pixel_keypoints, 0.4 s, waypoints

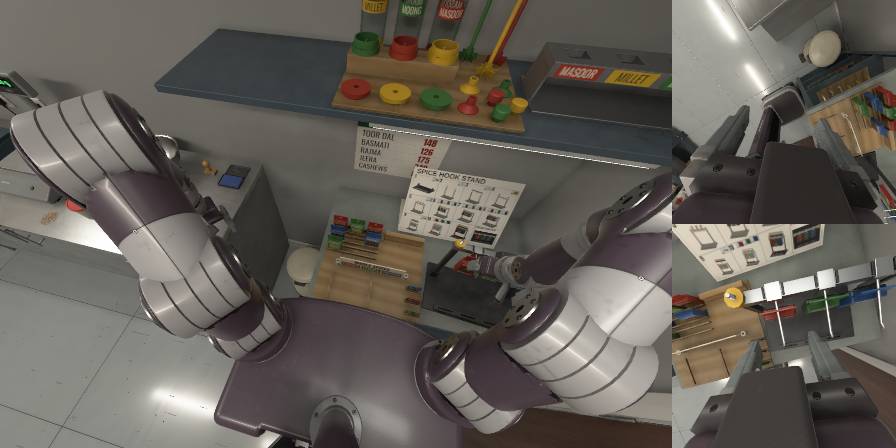R 432 134 717, 13 17 98, 94 28 -18, 67. L -336 33 679, -1 53 85, 81 -49 31, 94. Base. Camera 984, 0 -53 -85

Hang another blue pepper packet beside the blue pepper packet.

R608539611581538590608546598 L357479499397501499358532500 B500500500
